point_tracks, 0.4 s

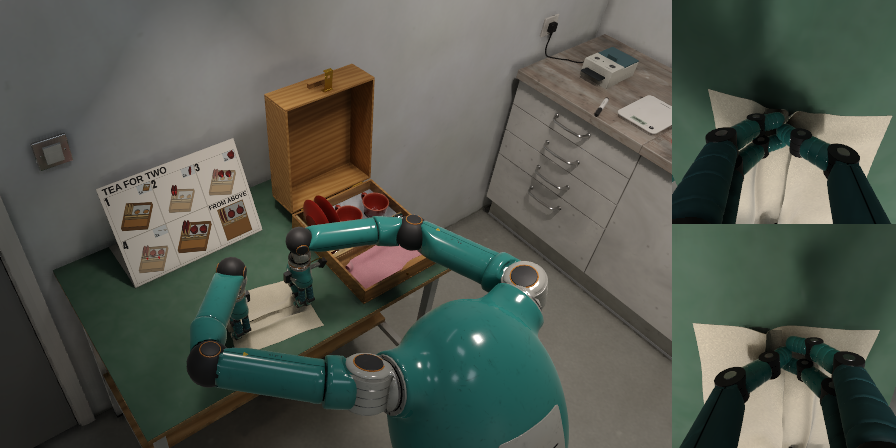R -104 212 1814, -5 72 69, 57 59 -58, 0, tips 0 0 144, 12 10 145, -12 2 146. L -265 284 1731, -5 72 70, -56 -59 57, 0, tips 0 1 140, 12 -8 145, -12 -3 143. Base. Camera 1446, 5 -71 -70
0: (298.2, 269.9, 1.731)
1: (296.0, 296.2, 1.819)
2: (299.8, 300.9, 1.808)
3: (0.000, 0.000, 0.144)
4: (0.012, 0.010, 0.145)
5: (-0.012, 0.002, 0.146)
10: (233.4, 300.3, 1.648)
11: (234.4, 326.1, 1.737)
12: (238.0, 331.2, 1.726)
13: (0.000, 0.001, 0.140)
14: (0.012, -0.008, 0.145)
15: (-0.012, -0.003, 0.143)
base: (0.000, 0.000, 0.000)

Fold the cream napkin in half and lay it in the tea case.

0: (297.6, 271.3, 1.734)
1: (295.8, 297.6, 1.823)
2: (299.6, 302.2, 1.811)
3: (0.000, 0.021, 0.130)
4: (0.012, -0.008, 0.137)
5: (-0.012, -0.018, 0.135)
10: (232.9, 300.8, 1.650)
11: (234.0, 326.5, 1.739)
12: (237.5, 331.7, 1.728)
13: (0.000, -0.014, 0.131)
14: (0.012, 0.009, 0.137)
15: (-0.012, 0.009, 0.137)
